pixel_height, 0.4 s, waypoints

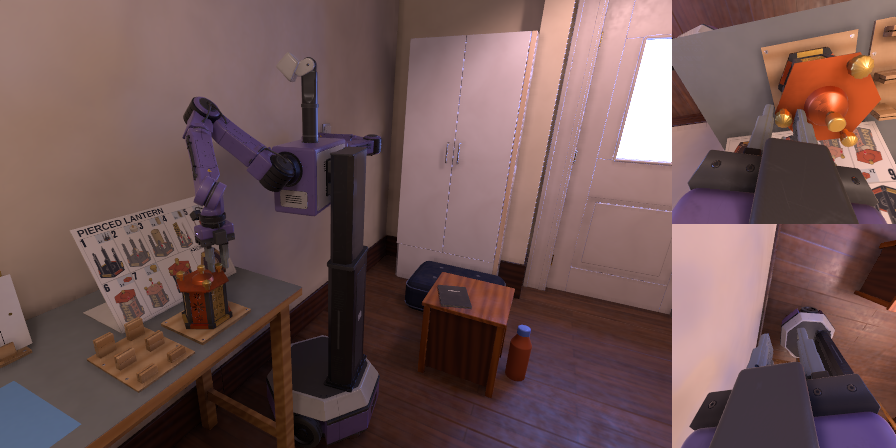R -134 435 1996, 0 100 0, 100 0 -8, 36. L -331 462 955, 1 100 0, -76 0 -64, 29. Base. Camera 607, 0 33 94, 100 -1 0

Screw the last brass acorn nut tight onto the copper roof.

R310177172 L217264145500382500500
